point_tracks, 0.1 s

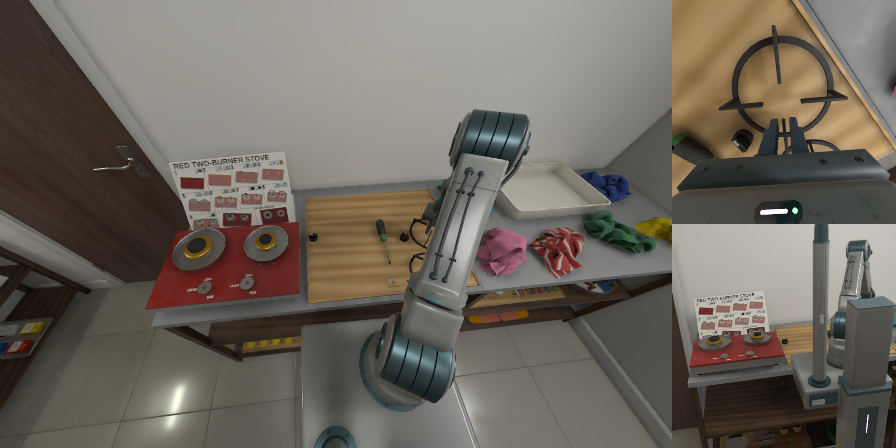R 372 32 877, -1 63 78, 85 41 -32, 15. Base. Camera 759, 0 -63 -78
0: (441.7, 210.5, 0.783)
1: (425.6, 229.2, 0.882)
2: (434.4, 233.0, 0.871)
base: (0.000, 0.000, 0.000)

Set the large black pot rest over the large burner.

0: (441.7, 210.5, 0.783)
1: (427.4, 230.0, 0.880)
2: (432.5, 232.2, 0.873)
